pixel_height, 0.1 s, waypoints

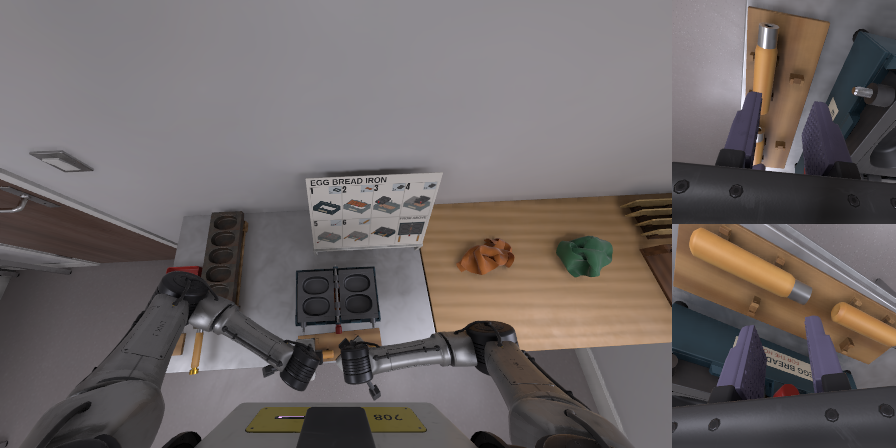R 51 813 -119, 0 100 0, -73 0 -68, 35. L -85 791 -122, 0 100 0, -8 0 100, 36. Base. Head 0 69. Camera 916, 0 93 36, 100 0 0

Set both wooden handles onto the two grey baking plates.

R357352103500454500500 L314356110500503500500 B500500500 E498499
